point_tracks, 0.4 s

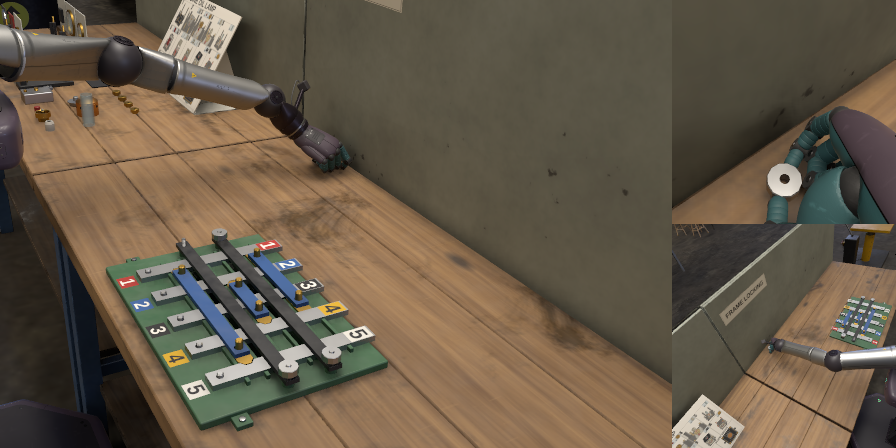R -8 -139 1836, 19 60 77, 87 26 -41, 14, tips 17 26 107, 17 65 108, 7 44 65, -9 41 58, -21 41 53. Base. Camera 702, 5 -89 -45
0: (321.8, 132.0, 1.743)
1: (325.9, 164.6, 1.843)
2: (337.9, 167.7, 1.829)
3: (0.017, 0.026, 0.107)
4: (0.017, 0.065, 0.108)
5: (0.007, 0.044, 0.065)
6: (-0.009, 0.041, 0.058)
7: (-0.021, 0.041, 0.053)
base: (0.000, 0.000, 0.000)

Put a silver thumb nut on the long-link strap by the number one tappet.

0: (314.3, 118.1, 1.695)
1: (322.4, 153.0, 1.792)
2: (329.6, 154.9, 1.783)
3: (0.017, 0.029, 0.105)
4: (0.019, 0.058, 0.105)
5: (0.007, 0.044, 0.063)
6: (-0.010, 0.042, 0.056)
7: (-0.021, 0.042, 0.051)
